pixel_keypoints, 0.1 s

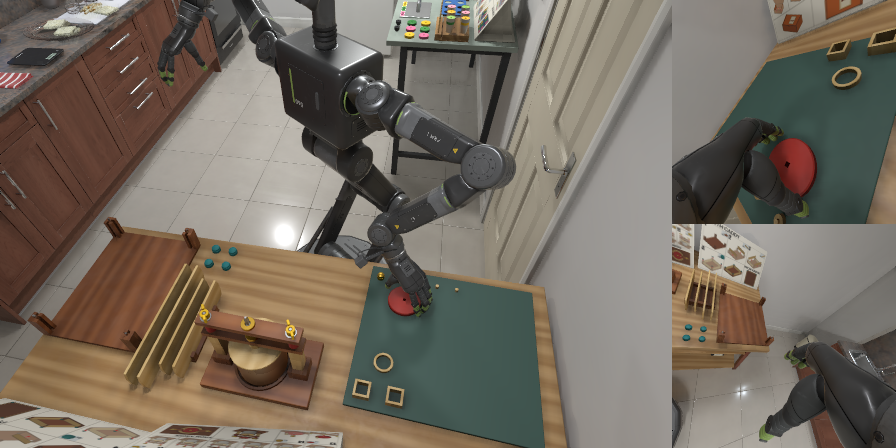R -446 -448 1239, 4 67 74, -74 52 -42, 96, tips 15 -12 123, 21 106 124, 4 106 125, -13 107 122, -28 104 102. L 189 208 1157, 4 67 74, -67 -54 51, 96, tips 15 12 123, 21 -106 124, 4 -106 126, -12 -107 122, -28 -104 102. Base. Camera 1042, -4 -67 -74

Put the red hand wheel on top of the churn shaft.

R338216500 L570575508551593507582632507t500500500i500501500m500500500r500501500l500500500 B500500500
